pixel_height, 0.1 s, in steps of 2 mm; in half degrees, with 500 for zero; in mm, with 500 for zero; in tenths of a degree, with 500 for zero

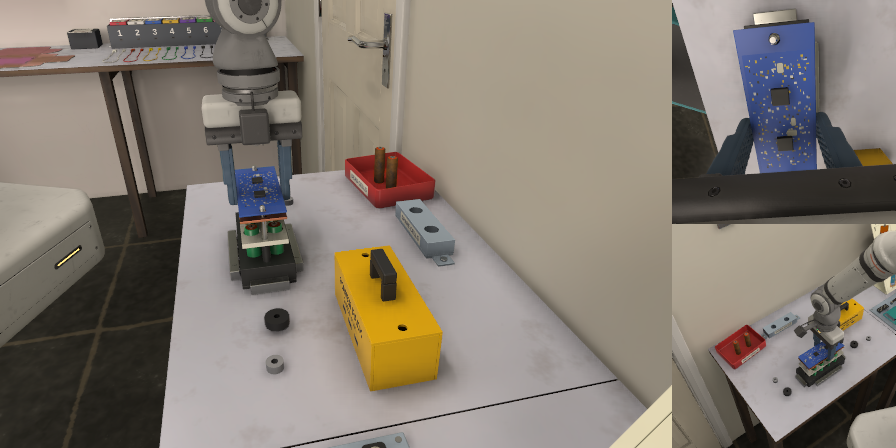R -101 263 559, -1 100 -1, 98 1 21, 55. Base. Camera 1182, 0 49 87, 100 1 0

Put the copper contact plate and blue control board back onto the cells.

R259194458500500500490 B500500500
